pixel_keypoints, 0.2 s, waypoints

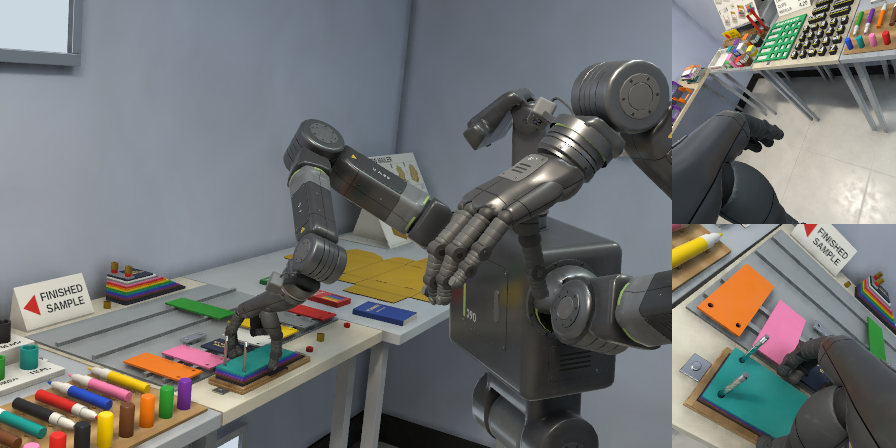R -143 231 1461, -10 98 20, -86 -18 47, 62, tips 15 8 124, 24 85 125, 6 85 125, -10 41 59, -22 41 53. L 148 62 819, -10 98 19, 95 3 32, 96, tips 15 12 123, 21 -106 124, 4 -106 125, -13 -107 122, -28 -104 102. Base. Camera 556, 10 -98 -19

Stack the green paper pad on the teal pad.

R423579501436686503399670499t500500500i500500500m500500500r500499504l501499505 L666412500701593500596592500
